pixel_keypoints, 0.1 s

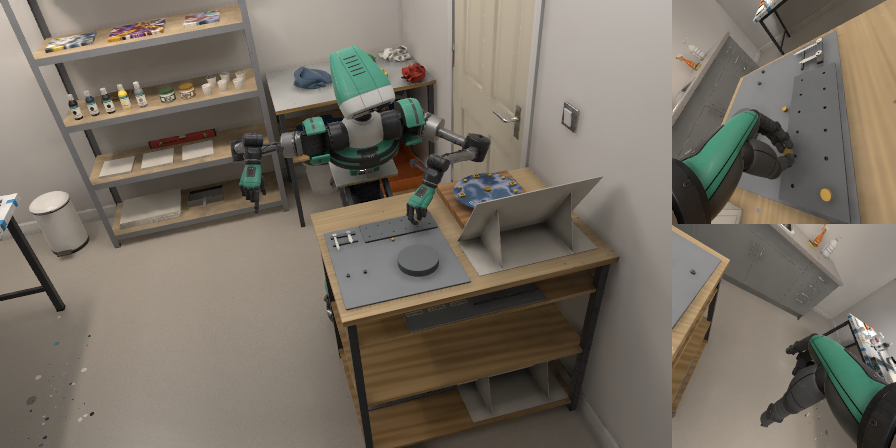R -278 -82 1985, 11 80 59, -14 60 -78, 70, tips 15 -12 123, 16 102 125, 6 44 74, -10 40 66, -22 39 60. L 298 -18 1998, 12 79 59, 74 -47 48, 6, tips 15 -37 124, 23 -57 125, 6 -58 125, -10 -41 57, -21 -41 52. Base. Camera 1246, -12 -80 -59

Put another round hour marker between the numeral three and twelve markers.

R417423500427456498421475502t500500500i500503499m500500500r500500500l500500500 L581438490584477489581480492t501490496i499504499m500505498r500500500l500500500 B500500500
